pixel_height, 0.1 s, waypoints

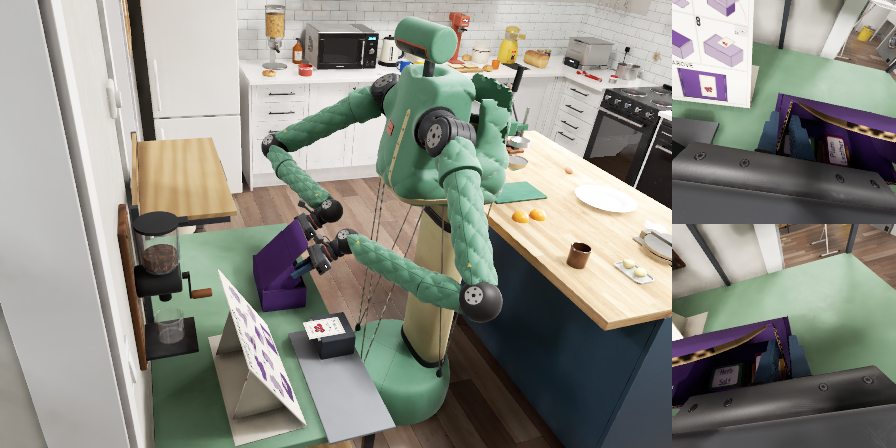R -128 1050 1642, -82 52 -23, -28 -2 96, 16. L -72 1049 1442, -83 51 -23, -26 1 97, 16. Base. Camera 1194, 3 51 86, 100 -6 0

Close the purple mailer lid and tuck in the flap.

R286236154 L298269154500500502496 B500500500
